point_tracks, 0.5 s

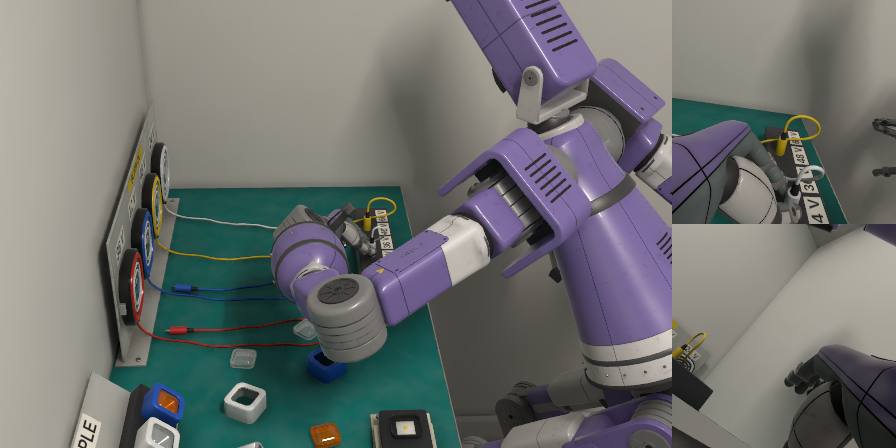R 297 -12 1827, -84 6 55, -29 -89 -35, 96, tips 15 -12 123, 21 106 124, 4 106 125, -13 107 122. L 59 44 1646, 67 50 54, 24 55 -80, 0, tips 17 -37 124, 17 -59 126, 7 -45 63, -10 -44 55. Base. Camera 954, 2 -86 -52
0: (536.0, 213.5, 1.761)
1: (486.3, 242.2, 1.847)
2: (473.2, 191.6, 1.806)
3: (0.015, -0.012, 0.123)
4: (0.021, 0.106, 0.124)
5: (0.004, 0.106, 0.125)
6: (-0.013, 0.107, 0.122)
10: (322.6, 213.6, 1.581)
11: (368.2, 249.7, 1.638)
12: (365.4, 243.5, 1.654)
13: (0.017, -0.037, 0.124)
14: (0.017, -0.059, 0.126)
15: (0.007, -0.045, 0.063)
16: (-0.010, -0.044, 0.055)
base: (0.000, 0.000, 0.000)

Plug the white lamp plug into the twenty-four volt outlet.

0: (535.8, 213.5, 1.761)
1: (486.2, 242.2, 1.847)
2: (473.0, 191.6, 1.806)
10: (322.8, 216.5, 1.585)
11: (368.6, 253.0, 1.641)
12: (366.0, 246.7, 1.657)
13: (0.017, -0.061, 0.113)
14: (0.021, -0.032, 0.114)
